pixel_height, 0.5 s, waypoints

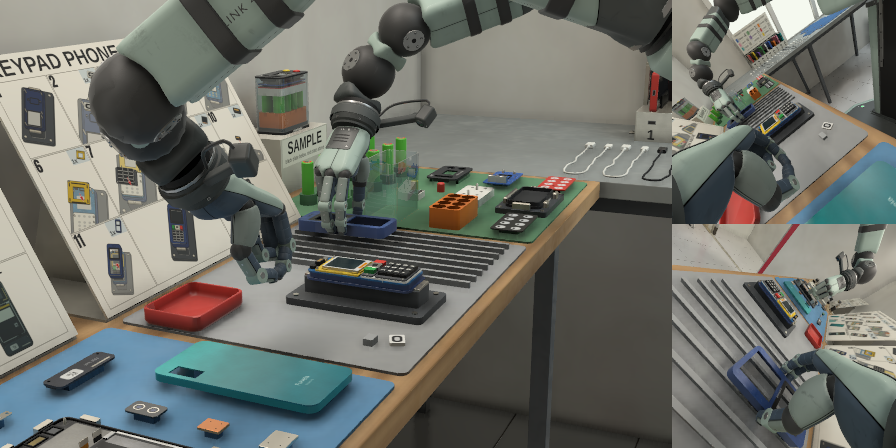R 8 320 1138, 0 100 -1, -44 -1 -90, 46, tips 13 10 105, 20 69 105, 5 69 105, -9 36 47. L -61 287 808, 25 96 -13, -45 0 -89, 0, tips 15 -33 90, 16 -42 91, 5 -36 58, -8 -35 51. Base. Camera 354, -1 28 96, 100 2 0

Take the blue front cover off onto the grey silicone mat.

R345227019500500500502t500498500i500502500m500502500r500500500 L275282067t500498499i500502499m500500500r500500500 B500500500
